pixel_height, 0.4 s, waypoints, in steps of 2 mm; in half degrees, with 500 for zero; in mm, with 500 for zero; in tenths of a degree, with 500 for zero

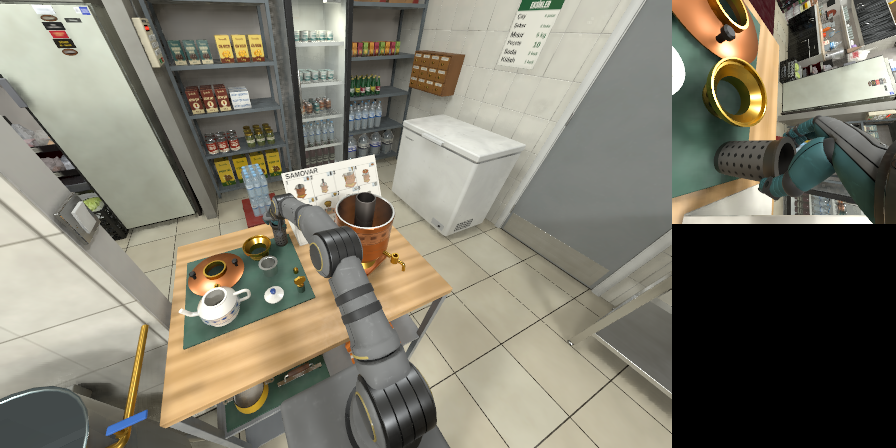R -226 589 667, 18 90 40, -92 1 39, 56, tips 13 9 105, 17 86 105, 3 69 105. Base. Camera 1559, 0 66 75, 100 0 0

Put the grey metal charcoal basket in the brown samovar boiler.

R277222490500500500476t500520497i500484503m500487498 B500500500
